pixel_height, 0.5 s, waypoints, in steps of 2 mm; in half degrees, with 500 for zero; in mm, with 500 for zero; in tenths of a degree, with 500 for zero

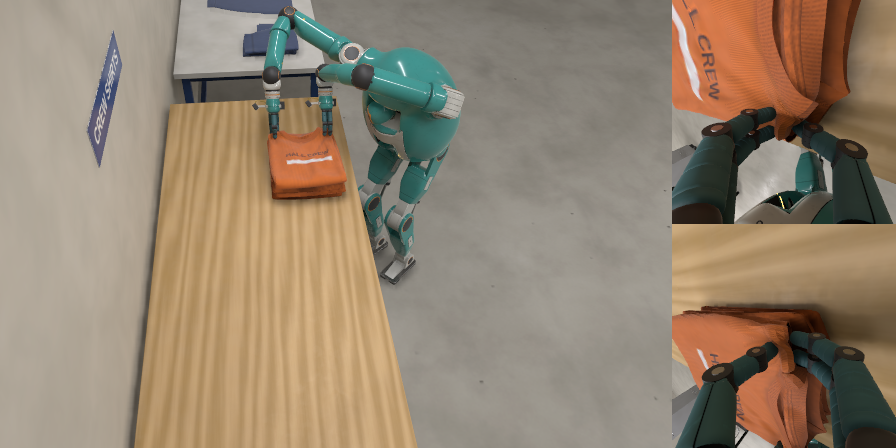R -206 1489 1938, 5 87 -48, -11 48 87, 12, tips 0 -15 144, 12 15 146, -12 15 146. L 5 1487 1965, 5 87 -49, -11 50 86, 16, tips 0 17 145, 12 -17 146, -12 -16 146. Base. Camera 2375, 2 72 70, 100 -3 0

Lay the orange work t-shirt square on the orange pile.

R274132444508500501524t500488502i500510501m500511501 L326129445508500501523t500512501i500489500m500488501 B500500500
